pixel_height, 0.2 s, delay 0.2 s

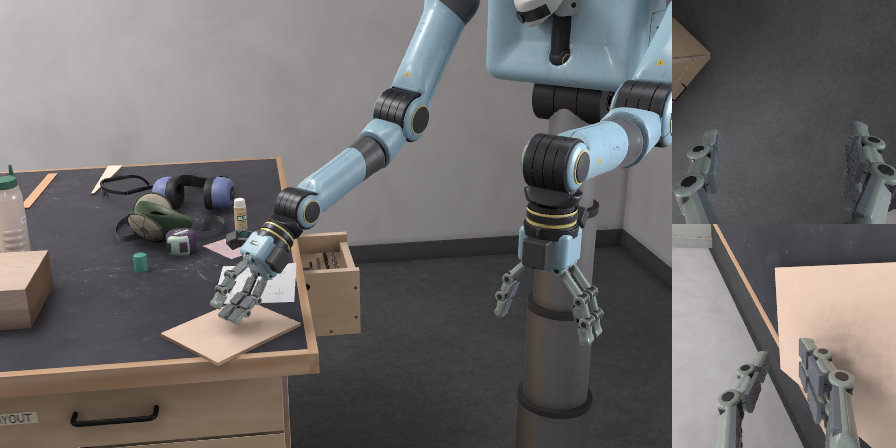R -208 635 1322, -55 58 -60, 40 82 42, 30. L 267 532 1031, 0 100 0, 78 0 -63, 104. Camera 685, -1 34 94, 100 2 0

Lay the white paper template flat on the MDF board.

R224328015500500500500 L543326153
